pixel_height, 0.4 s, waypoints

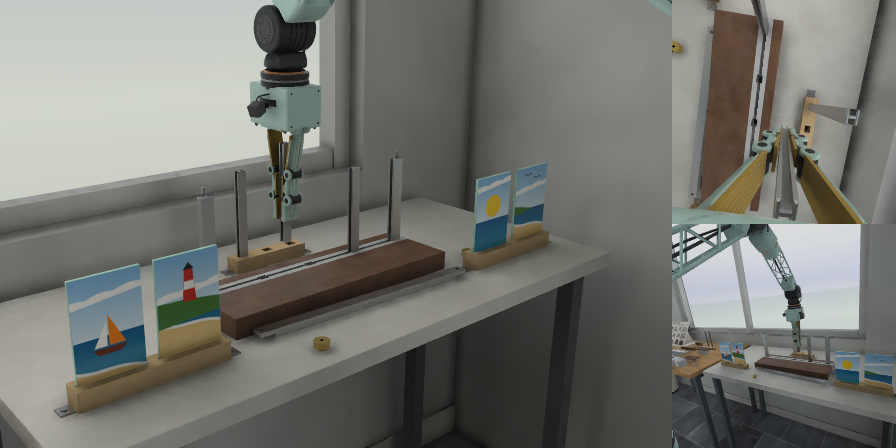R -95 435 1451, -1 100 2, -66 -2 75, 13. Base. Camera 567, 0 31 95, 100 -1 0

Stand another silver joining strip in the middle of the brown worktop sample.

R307220123498501499487 B500500500
